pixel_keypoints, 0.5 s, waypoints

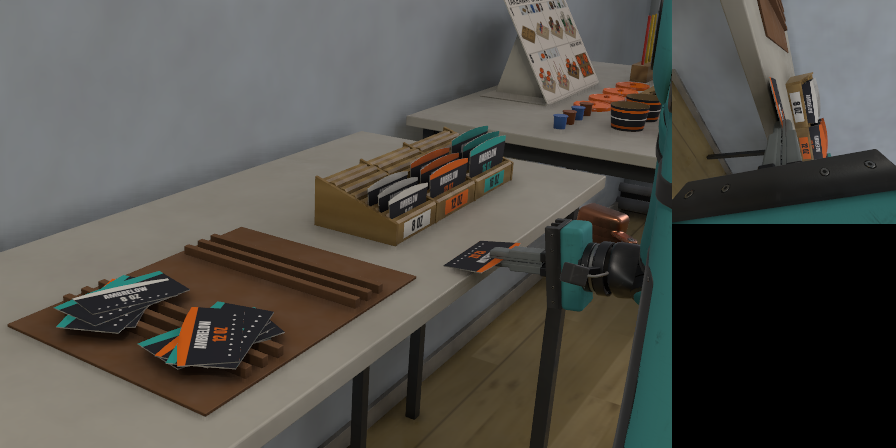R 226 45 1129, -82 -8 57, -9 -96 -27, 0. Camera 430, 2 -94 -34

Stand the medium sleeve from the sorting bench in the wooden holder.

R733433506656474513650458510
